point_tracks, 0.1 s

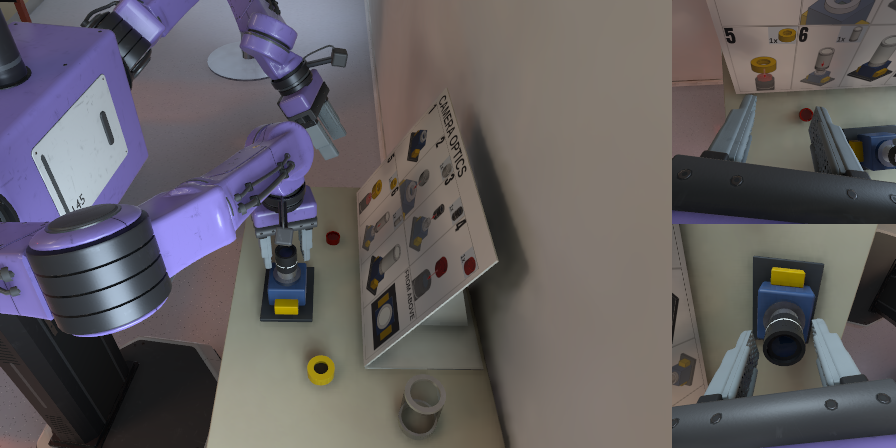R -82 49 860, -2 71 70, -96 18 -22, 53. L -5 -149 944, 49 69 52, -22 68 -70, 53. Camera 749, 3 -71 -70
0: (281.5, 198.9, 0.776)
1: (306.6, 248.6, 0.868)
2: (263.1, 257.3, 0.852)
10: (296.9, 85.5, 0.881)
11: (327.6, 152.4, 0.919)
12: (336.6, 129.3, 0.969)

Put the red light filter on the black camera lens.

0: (275.0, 191.7, 0.748)
1: (305.8, 240.8, 0.842)
2: (263.3, 257.0, 0.821)
10: (294.1, 105.6, 0.897)
11: (323.7, 171.1, 0.932)
12: (334.2, 147.7, 0.982)
